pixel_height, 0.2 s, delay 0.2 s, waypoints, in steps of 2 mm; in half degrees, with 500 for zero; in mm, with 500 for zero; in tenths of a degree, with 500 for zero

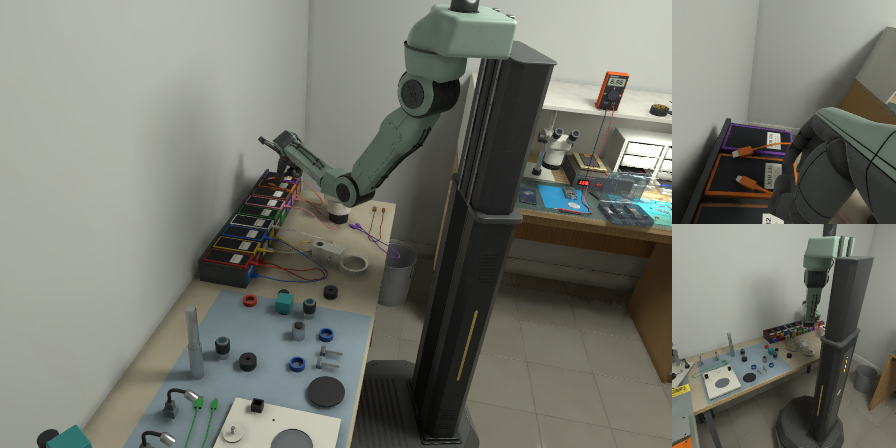R -146 869 1760, -29 94 18, 52 0 85, 6, tips 22 39 128, 24 75 130, 8 53 90, -13 49 80. Base. Camera 1745, 3 52 86, 100 -6 0

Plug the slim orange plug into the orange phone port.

R279180434500501500499t500501501i500500500m500500500r500500500 B500500499
